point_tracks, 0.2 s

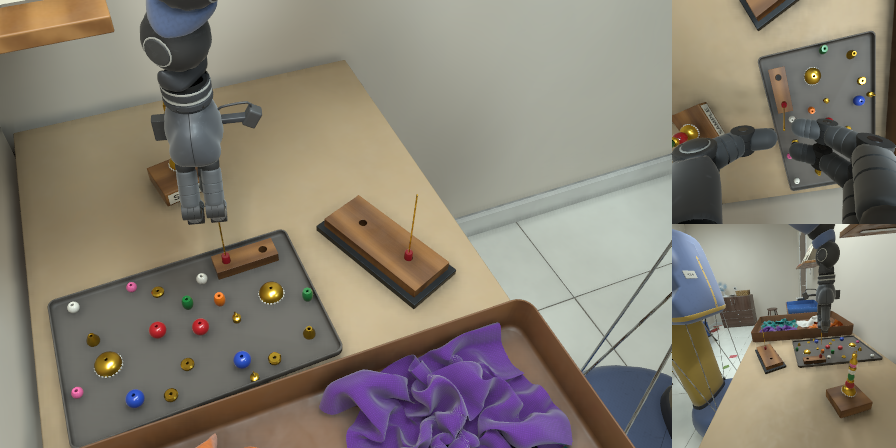R -179 -33 909, -1 66 75, 13 74 -66, 14, tips 0 -19 159, 15 17 160, -15 17 160. Base. Camera 820, 1 -66 -75
0: (194.9, 134.4, 0.819)
1: (207.9, 191.2, 0.920)
2: (207.9, 208.5, 0.898)
3: (0.000, -0.019, 0.159)
4: (0.015, 0.017, 0.160)
5: (-0.015, 0.017, 0.160)
base: (0.000, 0.000, 0.000)

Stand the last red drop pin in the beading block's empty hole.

0: (198.9, 154.8, 0.845)
1: (210.8, 208.0, 0.946)
2: (211.0, 225.1, 0.924)
